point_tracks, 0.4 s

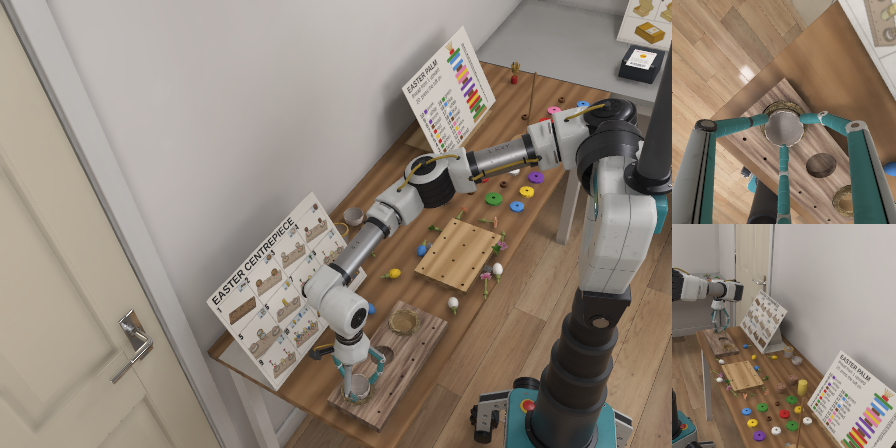R 50 379 1516, 11 70 70, 24 -71 67, 54, tips 0 -33 199, 29 17 199, -29 17 199. Base. Camera 1388, -10 -70 -70
0: (351.7, 355.5, 1.432)
1: (352.8, 397.8, 1.491)
2: (359.5, 370.4, 1.541)
3: (0.000, -0.033, 0.199)
4: (0.029, 0.017, 0.199)
5: (-0.029, 0.017, 0.199)
base: (0.000, 0.000, 0.000)

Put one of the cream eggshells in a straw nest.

0: (351.7, 355.5, 1.432)
1: (352.5, 399.0, 1.490)
2: (359.7, 369.4, 1.543)
3: (0.000, -0.037, 0.199)
4: (0.032, 0.019, 0.199)
5: (-0.031, 0.018, 0.200)
